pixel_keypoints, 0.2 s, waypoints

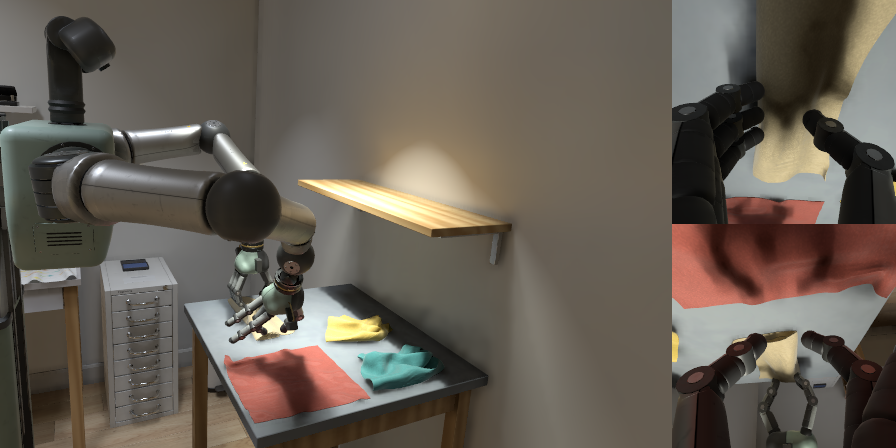R -142 240 1104, -26 76 60, -90 3 -43, 30, tips 0 -25 145, 23 101 131, 0 23 147, -23 101 131. L -230 209 1306, -6 97 23, 86 -7 50, 33, tips 0 26 145, 23 -25 147, 0 -25 147, -23 -25 147. Base. Camera 560, 7 -97 -22

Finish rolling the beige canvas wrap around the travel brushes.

R448602500449652501426656499t500500500i500502498m500500500r500502498 L415540506427599511400606501t500514500i500487500m500487500r500487500 B500500500
